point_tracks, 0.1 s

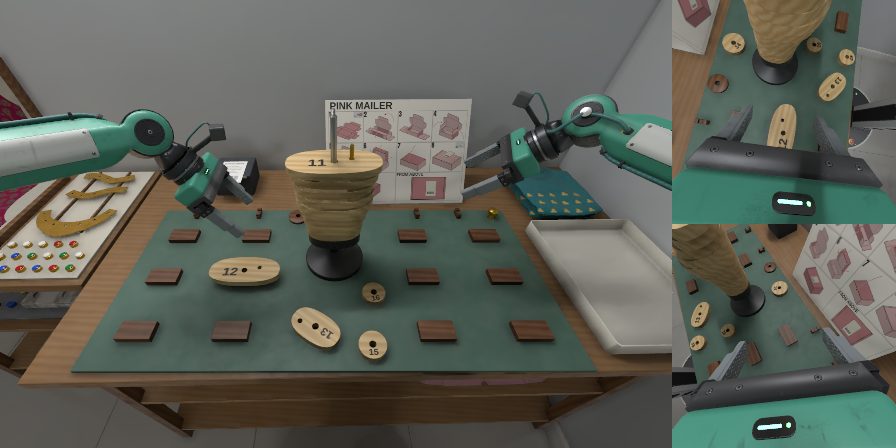R 287 -102 635, -67 33 67, 34 -66 67, 110. L -190 -20 598, 57 59 58, 4 68 -73, 90. Base. Head 0 44. Camera 1398, 0 -72 -70
0: (531.1, 147.4, 0.555)
1: (467.7, 193.4, 0.592)
2: (470.1, 159.8, 0.679)
10: (190.7, 172.0, 0.529)
11: (235.3, 232.0, 0.558)
12: (246.0, 196.2, 0.639)
base: (0.000, 0.000, 0.000)
head: (0.003, 0.766)

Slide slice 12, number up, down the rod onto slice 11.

0: (531.1, 147.6, 0.555)
1: (467.7, 193.5, 0.592)
2: (470.2, 159.9, 0.679)
10: (190.6, 195.7, 0.555)
11: (233.1, 252.0, 0.583)
12: (243.7, 215.5, 0.664)
head: (0.006, 0.767)
